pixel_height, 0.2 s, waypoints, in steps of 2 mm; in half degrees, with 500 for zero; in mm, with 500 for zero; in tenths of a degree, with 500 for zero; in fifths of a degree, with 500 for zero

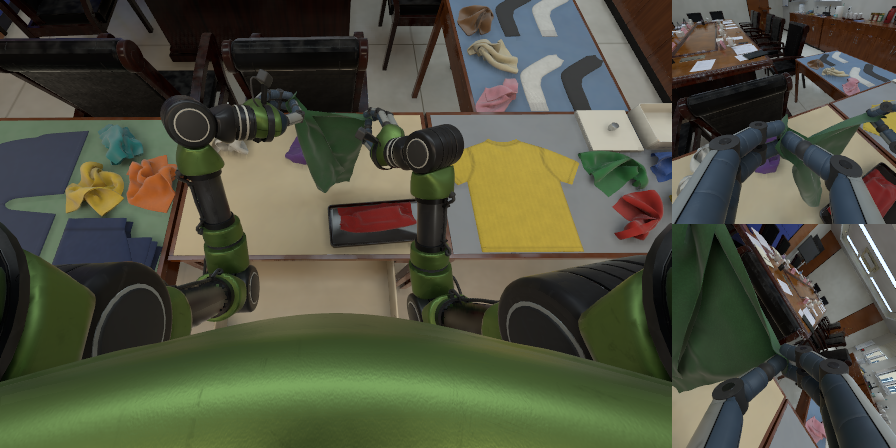R 83 514 467, -23 31 92, 45 -81 38, 0, tips 0 -6 147, 12 4 148, -12 3 147. L -101 462 465, 33 47 82, 89 12 -43, 0, tips 0 6 143, 12 -8 146, -12 -7 145. Base. Head 0 69. Camera 1638, 0 93 36, 100 0 0

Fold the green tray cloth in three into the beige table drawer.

R370111575506510483500t500516492i500486493m500489495 L286103587501498502500t500493497i500506498m500505498 B500500500
